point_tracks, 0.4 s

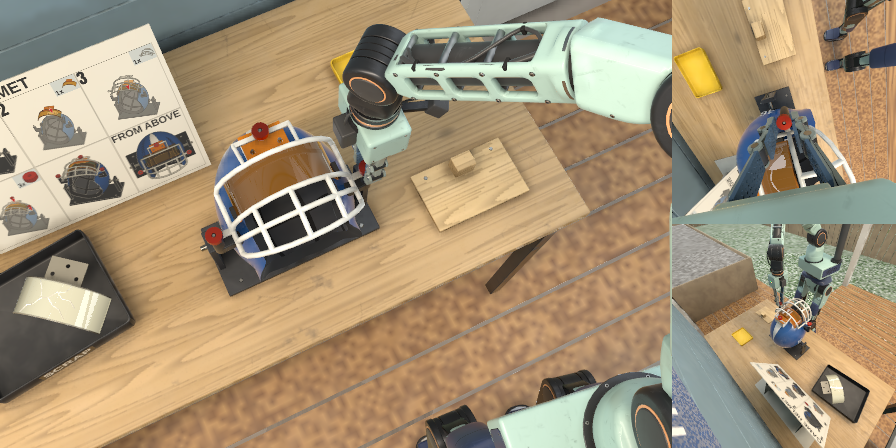R 47 -90 1052, -1 30 95, 40 88 -28, 25. Base. Camera 1976, 0 -31 -95
0: (371.3, 127.2, 0.938)
1: (360.8, 149.5, 1.059)
2: (373.2, 175.3, 1.046)
base: (0.000, 0.000, 0.000)

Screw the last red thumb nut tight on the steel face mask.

0: (370.1, 127.0, 0.939)
1: (373.5, 146.6, 1.061)
2: (358.9, 177.9, 1.046)
